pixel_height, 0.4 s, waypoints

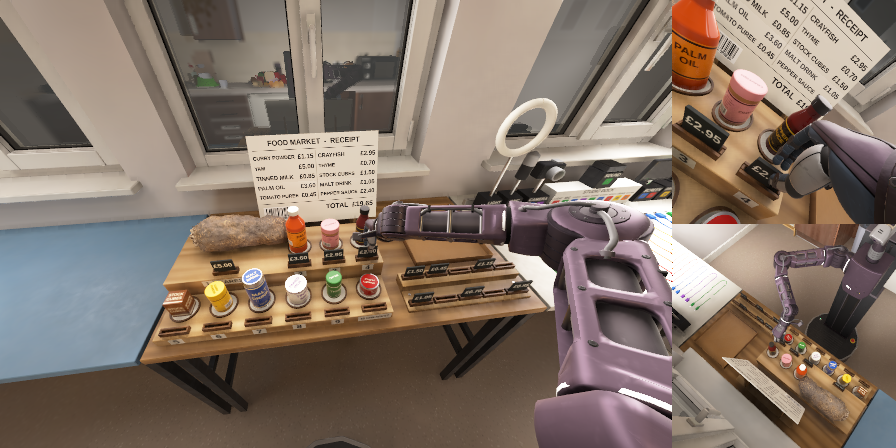R 94 464 449, -5 100 4, -8 -4 100, 10, tips 12 27 105, 19 49 106, 6 50 105, -8 34 48, -18 34 44. Base. Head -8 40. Camera 611, 0 65 76, 100 0 0

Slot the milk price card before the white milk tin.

R395239177500500500510t501495500i500506499m500505500r500499505l500499504 B500500500
